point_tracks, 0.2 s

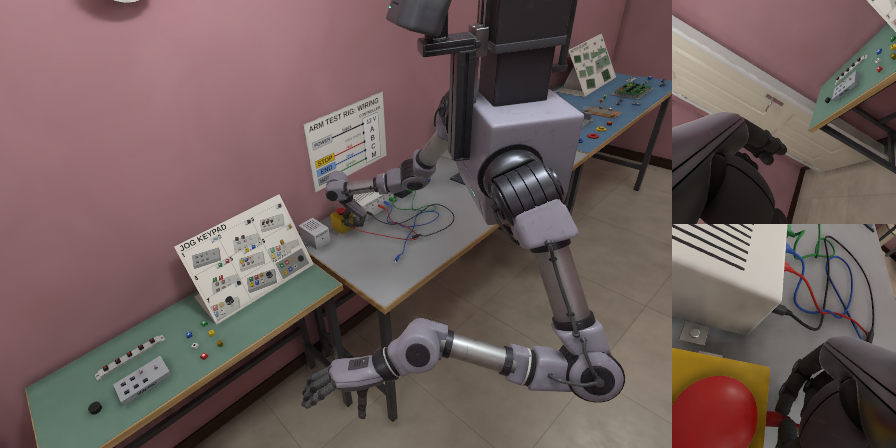R 69 16 1754, -18 89 41, 97 8 24, 0, tips 13 39 108, 21 53 111, 5 44 70, -11 41 63, -27 38 57. L -1 370 876, -31 90 30, 94 34 -5, 96, tips 15 12 123, 26 -105 124, 5 -106 125, -16 -106 122, -40 -102 103. Base. Camera 1067, -12 -81 -58
0: (357.5, 200.3, 1.704)
1: (349.3, 226.6, 1.751)
2: (354.0, 227.0, 1.756)
3: (0.013, 0.039, 0.108)
4: (0.021, 0.053, 0.111)
5: (0.005, 0.044, 0.070)
6: (-0.011, 0.041, 0.063)
7: (-0.027, 0.038, 0.057)
10: (353.6, 355.0, 0.841)
11: (361.1, 412.2, 0.873)
12: (308.4, 391.9, 0.879)
13: (0.015, 0.012, 0.123)
14: (0.026, -0.105, 0.124)
15: (0.005, -0.106, 0.125)
16: (-0.016, -0.106, 0.122)
17: (-0.040, -0.102, 0.103)
base: (0.000, 0.000, 0.000)

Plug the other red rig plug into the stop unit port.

0: (355.6, 198.6, 1.709)
1: (347.4, 224.9, 1.756)
2: (352.0, 225.3, 1.761)
3: (0.017, 0.046, 0.105)
4: (0.020, 0.044, 0.106)
5: (0.005, 0.044, 0.069)
6: (-0.011, 0.041, 0.062)
7: (-0.027, 0.038, 0.056)
10: (352.6, 354.3, 0.842)
11: (360.0, 411.4, 0.875)
12: (307.5, 391.1, 0.881)
